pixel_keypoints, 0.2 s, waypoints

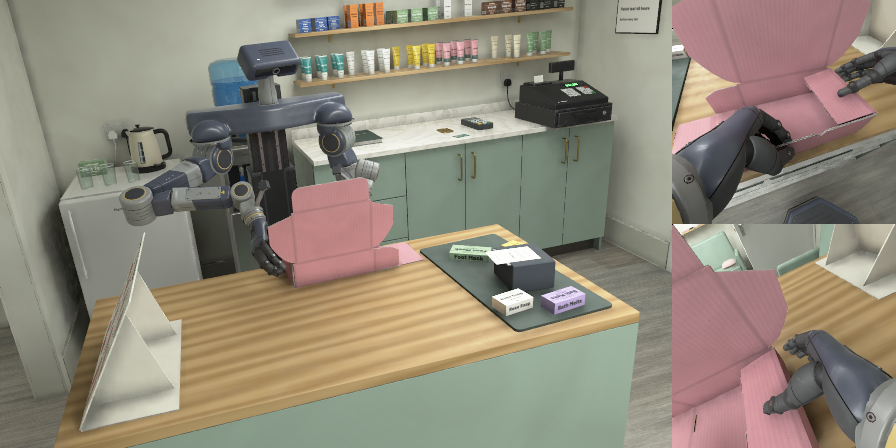R -133 90 1545, 81 59 6, -31 52 -80, 89, tips 14 -4 125, 21 99 125, 4 101 125, -12 101 122, -28 97 106. L 9 47 1686, -51 83 24, -26 -42 87, 0, tips 19 -40 122, 23 -52 124, 5 -54 123, -12 -54 121, -26 -53 109. Base. Camera 1555, -8 -93 -35

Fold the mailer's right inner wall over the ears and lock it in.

R418508500459535494445562507t501521501i500491502m500494500r500496500l500500501 L522475501501522501503527501t501468482i496517492m500507497r500503499l500501500 B500500500
